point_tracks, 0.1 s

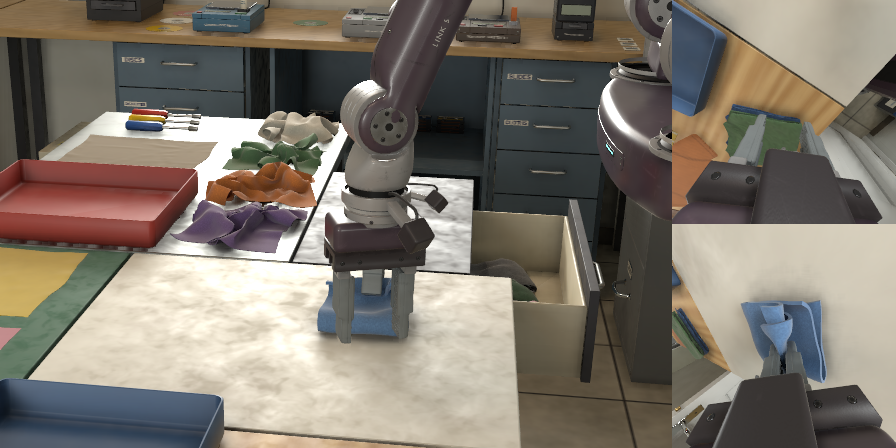R 53 93 1537, -9 96 -25, 11 26 96, 11. L 38 106 1113, -2 94 34, 97 -6 22, 50. Base. Camera 1456, 2 -94 -34
0: (377.6, 207.5, 1.568)
1: (370.6, 284.8, 1.522)
2: (372.2, 289.2, 1.552)
10: (374.5, 216.5, 1.072)
11: (403.1, 321.5, 1.121)
12: (338.4, 327.2, 1.105)
base: (0.000, 0.000, 0.000)

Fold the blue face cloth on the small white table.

0: (377.5, 207.0, 1.571)
1: (370.0, 283.4, 1.520)
2: (372.2, 289.4, 1.562)
